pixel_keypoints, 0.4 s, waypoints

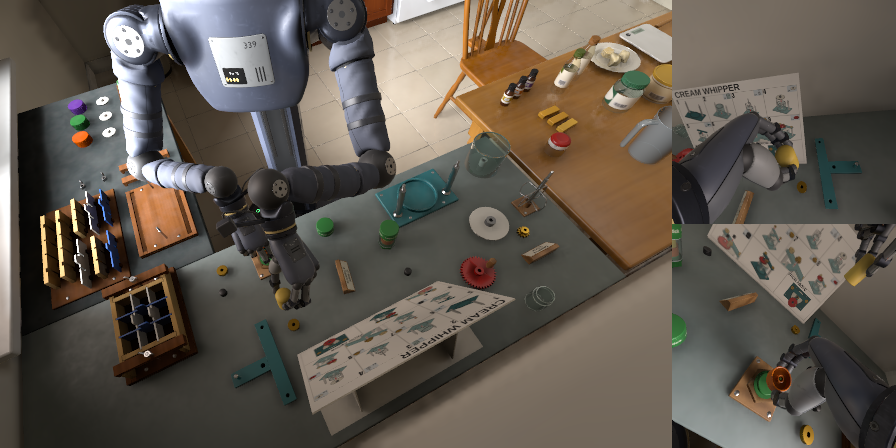R -194 69 926, 4 50 86, 51 73 -45, 30, tips 14 23 124, 24 69 125, 7 68 125, -10 43 56, -22 41 51. L -104 146 687, -26 73 64, -72 -58 37, 25, tips 15 -24 124, 23 -63 126, 7 -65 125, -10 -43 56, -22 -42 51. Base. Camera 1655, -4 -50 -86

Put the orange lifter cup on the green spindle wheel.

R418505503430528500427546506t506517496i498490497m499493498r500499500l501498501 L458548500442600496453614504t502485496i499506498m500507497r500500500l500500500 B500500499
